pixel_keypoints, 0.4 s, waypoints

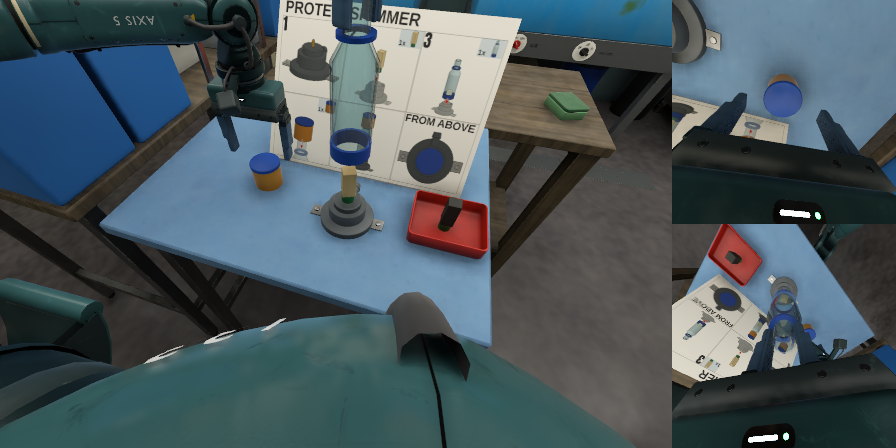R 21 -214 281, 0 62 78, -77 49 -40, 29. L -142 -143 529, -1 62 78, -97 -19 15, 98. Base. Head 14 51. Camera 1171, 0 -62 -78

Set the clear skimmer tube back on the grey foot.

R526088685530251616505264639 L409290501
